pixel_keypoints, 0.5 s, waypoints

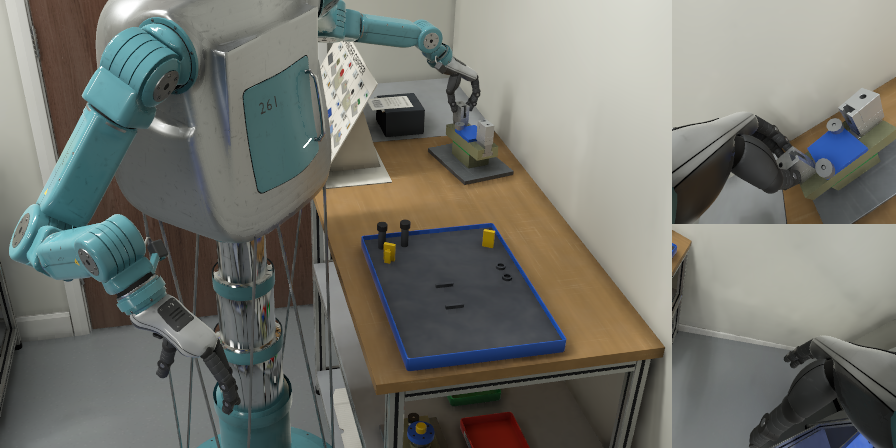R -188 217 1176, 1 85 52, 86 26 -44, 96, tips 15 -12 123, 21 106 124, 4 106 125. L 320 -301 2223, 2 86 52, -92 22 -33, 24, tips 15 -28 125, 24 -67 126, 7 -68 125. Base. Camera 1888, -1 -85 -52

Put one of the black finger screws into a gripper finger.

L626255500614325499633320500t500506500i500496500m500497500
